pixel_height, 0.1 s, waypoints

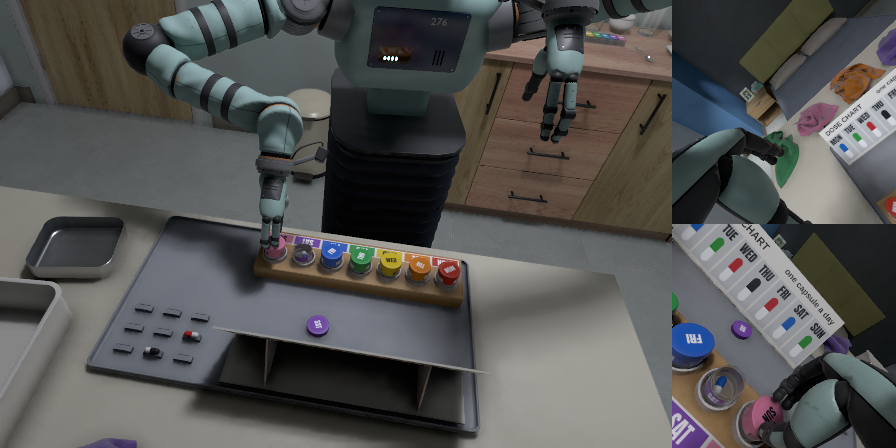R -64 633 605, 0 100 0, -14 0 -99, 24, tips 13 21 104, 17 57 105, 3 58 105. L 301 329 570, 0 100 0, 0 0 100, 81, tips 13 10 103, 18 -89 104, 3 -90 105. Base. Camera 721, 5 70 71, 100 -7 0

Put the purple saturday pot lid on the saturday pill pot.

R274235088501500500501t500500500i500500500m500500500 L537113391500500500500 B500500500
